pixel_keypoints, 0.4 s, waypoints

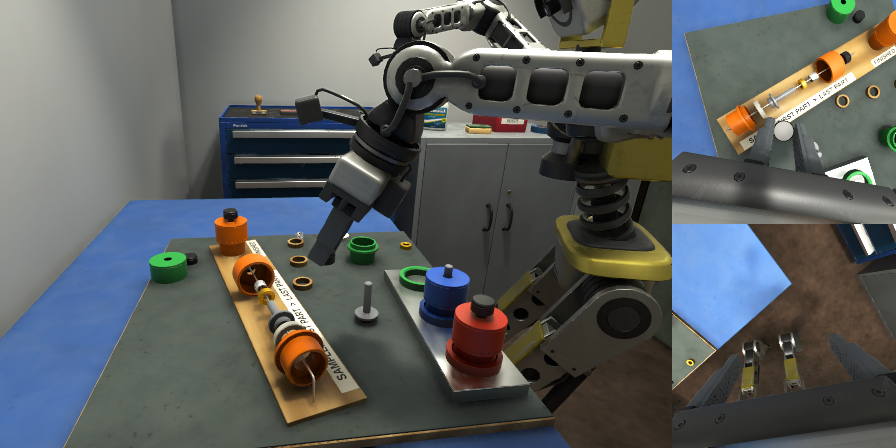R 166 -267 1073, -3 94 35, 31 -33 89, 110. L -12 27 493, -44 78 44, 33 -32 89, 24. Base. Camera 1170, 3 -93 -35

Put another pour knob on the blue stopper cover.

R569263500560344500569335500 L615410542567526539559534589 B500500500
